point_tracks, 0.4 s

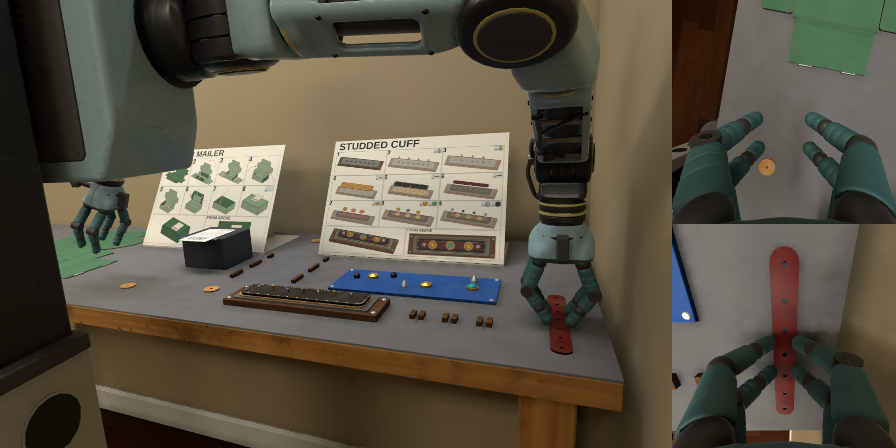R 323 127 656, 7 98 20, 92 2 -40, 16, tips 19 -16 131, 19 16 131, -19 16 131, -19 -15 131. L -514 36 981, -28 92 27, 23 -21 95, 43, tips 19 30 131, 19 -30 131, -19 -30 131, -19 30 131. Base. Camera 293, -6 -98 -20
0: (560.2, 229.9, 0.631)
1: (543.7, 309.0, 0.663)
2: (571.1, 311.5, 0.648)
3: (0.019, -0.016, 0.131)
4: (0.019, 0.016, 0.131)
5: (-0.019, 0.016, 0.131)
6: (-0.019, -0.015, 0.131)
10: (106.7, 187.6, 0.949)
11: (109.3, 236.2, 1.011)
12: (88.1, 243.3, 0.952)
13: (0.019, 0.030, 0.131)
14: (0.019, -0.030, 0.131)
15: (-0.019, -0.030, 0.131)
16: (-0.019, 0.030, 0.131)
base: (0.000, 0.000, 0.000)

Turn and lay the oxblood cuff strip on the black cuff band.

0: (560.3, 230.9, 0.631)
1: (547.5, 310.4, 0.661)
2: (567.4, 312.1, 0.651)
3: (0.019, -0.011, 0.131)
4: (0.019, 0.011, 0.131)
5: (-0.019, 0.011, 0.131)
6: (-0.019, -0.011, 0.131)
10: (106.7, 187.6, 0.949)
11: (109.4, 236.2, 1.012)
12: (88.0, 243.3, 0.951)
